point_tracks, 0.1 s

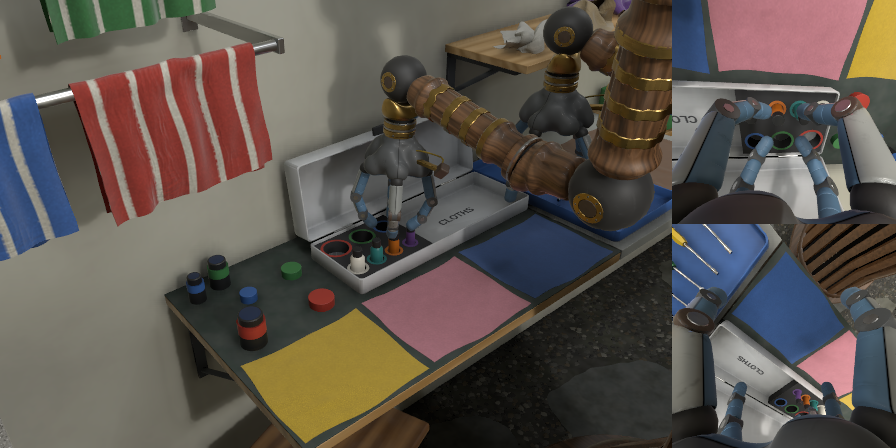R 417 -95 1262, 5 86 52, -80 34 -50, 195, tips 0 -110 179, 109 0 179, 0 109 179, -109 0 179. L 110 -7 1263, -3 88 47, -7 47 -88, 57, tips 0 39 178, 38 0 179, 0 -38 178, -38 0 178. Base. Camera 1541, -5 -85 -52
0: (554.7, 117.7, 1.200)
1: (579.8, 158.9, 1.316)
2: (510.7, 192.5, 1.208)
3: (0.000, -0.110, 0.179)
4: (0.109, 0.000, 0.179)
5: (0.000, 0.109, 0.179)
6: (-0.109, 0.000, 0.179)
10: (395.6, 163.0, 1.207)
11: (391.2, 228.7, 1.229)
12: (390.8, 210.7, 1.297)
13: (0.000, 0.039, 0.178)
14: (0.038, 0.000, 0.179)
15: (0.000, -0.038, 0.178)
16: (-0.038, 0.000, 0.178)
base: (0.000, 0.000, 0.000)

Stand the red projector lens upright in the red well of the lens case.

0: (554.6, 117.7, 1.200)
1: (579.7, 158.9, 1.316)
2: (510.6, 192.5, 1.208)
10: (389.5, 163.9, 1.193)
11: (387.8, 231.0, 1.212)
12: (381.5, 211.9, 1.284)
13: (0.000, 0.040, 0.178)
14: (0.040, 0.000, 0.179)
15: (0.000, -0.040, 0.178)
16: (-0.040, 0.000, 0.179)
